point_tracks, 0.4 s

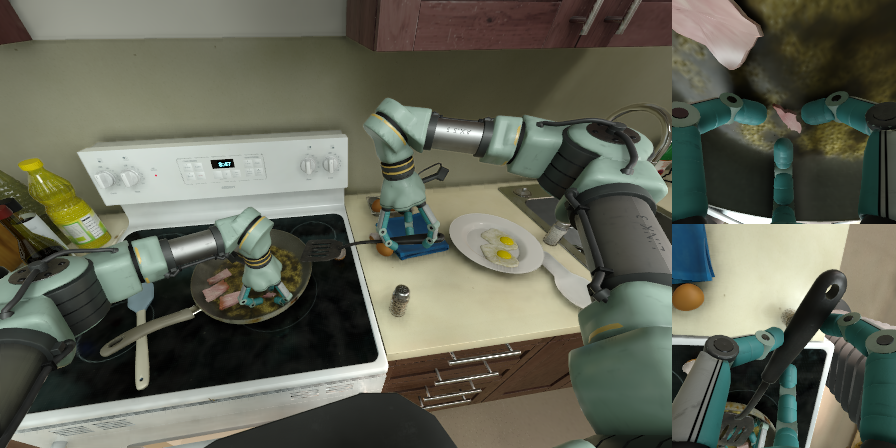R 161 25 571, 28 81 52, -24 58 -78, 44, tips 0 -8 145, 33 24 147, -32 24 148. L -172 192 678, 0 76 65, -6 -65 76, 34, tips 0 25 133, 21 -12 132, -21 -13 132. Base. Head -15 40. Camera 649, 0 -76 -65
0: (400.2, 186.3, 0.509)
1: (408.9, 225.9, 0.596)
2: (408.3, 243.8, 0.546)
3: (0.000, -0.008, 0.145)
4: (0.033, 0.024, 0.147)
5: (-0.032, 0.024, 0.148)
10: (260.2, 266.9, 0.599)
11: (270.1, 288.2, 0.698)
12: (267.5, 306.0, 0.657)
13: (0.000, 0.025, 0.133)
14: (0.021, -0.012, 0.132)
15: (-0.021, -0.013, 0.132)
base: (0.000, 0.000, 0.000)
head: (-0.270, 0.698)

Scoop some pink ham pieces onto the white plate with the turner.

0: (400.5, 186.3, 0.508)
1: (408.9, 227.7, 0.590)
2: (408.5, 241.5, 0.552)
3: (0.000, 0.015, 0.131)
4: (0.032, 0.008, 0.145)
5: (-0.030, 0.007, 0.145)
10: (260.3, 266.9, 0.599)
11: (269.9, 289.6, 0.694)
12: (267.8, 304.3, 0.661)
13: (0.000, 0.020, 0.133)
14: (0.018, -0.010, 0.132)
15: (-0.018, -0.010, 0.132)
head: (-0.270, 0.696)
